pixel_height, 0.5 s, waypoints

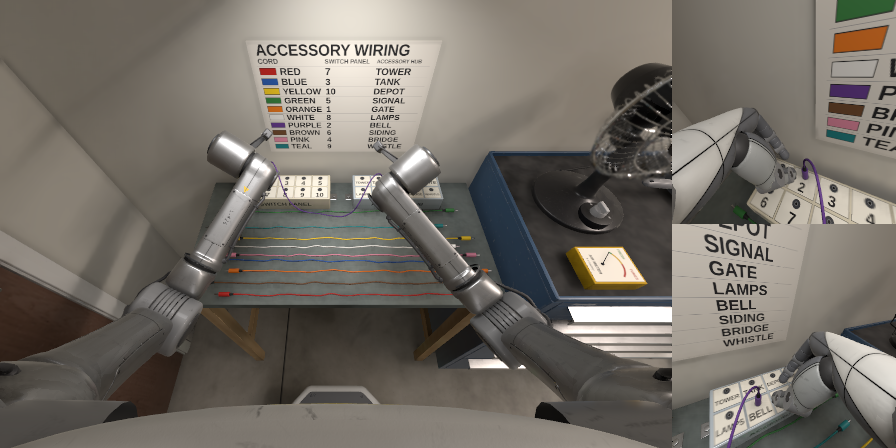R 163 569 567, -28 90 32, 69 -4 72, 5, tips 16 35 134, 17 67 136, 7 47 73, -11 43 67. L -225 577 618, 28 91 31, 68 4 -73, 5, tips 16 -35 134, 17 -66 136, 7 -46 76, -11 -43 70. Base. Head 0 54. Camera 703, 0 81 58, 100 0 0

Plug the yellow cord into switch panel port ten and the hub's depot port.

R421178165483484462499t500500500i500499500m500500506r500500505 L243166166484515538499t500499500i500502499m500499504r500500501 B500500500 E501500
